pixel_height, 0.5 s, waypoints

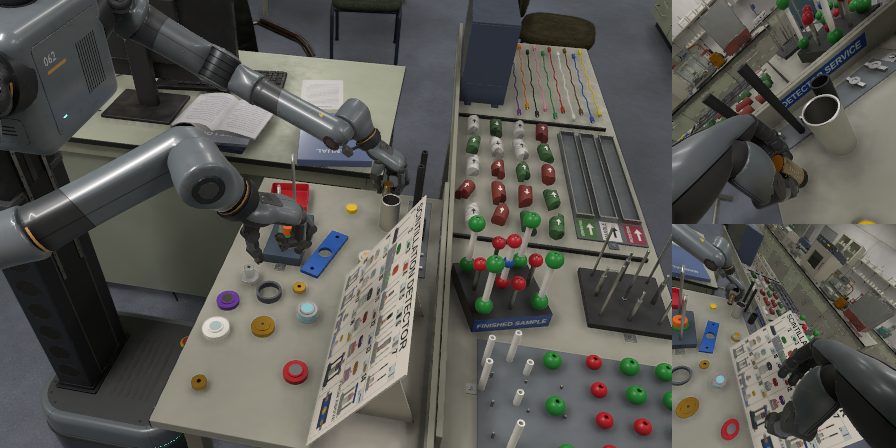R -84 637 671, 1 100 0, 87 -1 49, 48, tips 17 14 123, 26 79 125, 6 79 125, -13 41 66. L 150 908 1182, 0 100 0, -98 0 18, 21, tips 16 -27 124, 25 -65 125, 6 -63 125, -13 -40 66. Base. Camera 958, 1 66 75, 100 -2 0

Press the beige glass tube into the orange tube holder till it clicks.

R277248321500500500501t500500500i500500500m500500500r500500500 L380177100500502500485t501490497i499506498m500504498r500500494 B500500500
